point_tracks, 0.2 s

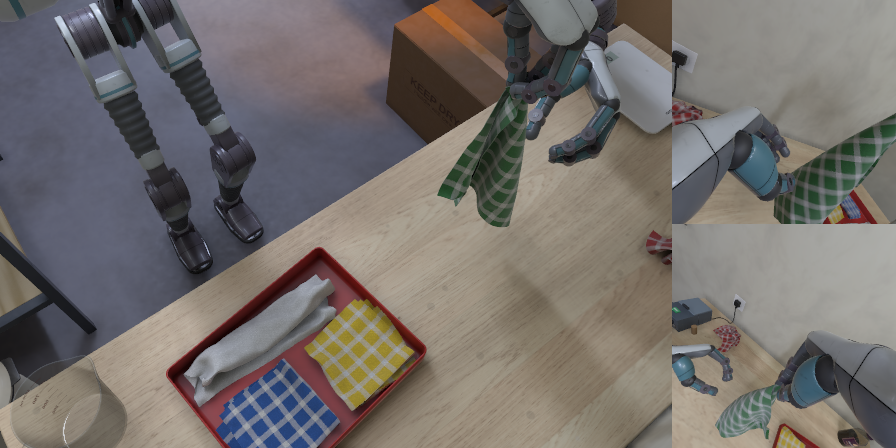R 221 -172 685, -1 49 87, 74 59 -33, 0, tips 20 52 154, 30 65 156, 7 62 154. L 325 -129 897, -70 71 6, -64 -66 39, 28, tips 21 -34 153, 30 -82 154, 6 -83 154. Base. Camera 1790, 0 -50 -87
0: (557.7, -9.7, 0.581)
1: (516.0, 71.9, 0.689)
2: (530.4, 80.5, 0.682)
3: (0.020, 0.052, 0.154)
4: (0.030, 0.065, 0.156)
5: (0.007, 0.062, 0.154)
10: (602.9, 82.0, 0.889)
11: (534.0, 129.4, 0.906)
12: (558.4, 148.3, 0.887)
13: (0.021, -0.034, 0.153)
14: (0.030, -0.082, 0.154)
15: (0.006, -0.083, 0.154)
base: (0.000, 0.000, 0.000)

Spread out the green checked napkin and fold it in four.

0: (557.9, -9.6, 0.581)
1: (516.3, 71.9, 0.689)
2: (530.7, 80.5, 0.682)
3: (0.026, 0.087, 0.137)
4: (0.028, 0.039, 0.144)
5: (0.007, 0.053, 0.149)
10: (602.8, 82.1, 0.890)
11: (534.0, 129.5, 0.906)
12: (558.3, 148.4, 0.888)
15: (0.006, -0.082, 0.154)
